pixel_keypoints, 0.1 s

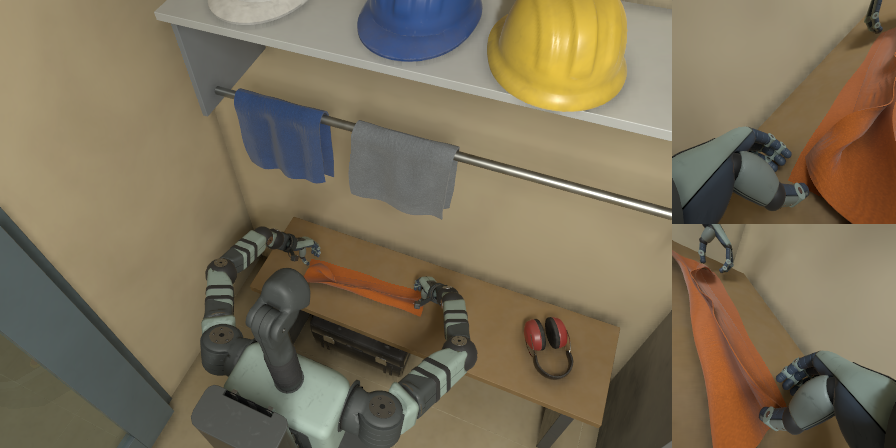R 281 239 1889, -21 54 81, -13 -84 53, 34, tips 12 16 105, 18 63 105, 3 63 105, -10 64 102. L -87 124 2008, 27 73 63, -69 60 -41, 35, tips 12 -16 105, 18 -63 105, 4 -63 105, -11 -63 102. Camera 2149, -8 -60 -80

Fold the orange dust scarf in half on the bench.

R593579500583616499580591501t500500500i500500500m500499500r500499500 L469513496470557496483542498t500501500i500499500m500499500r500499500
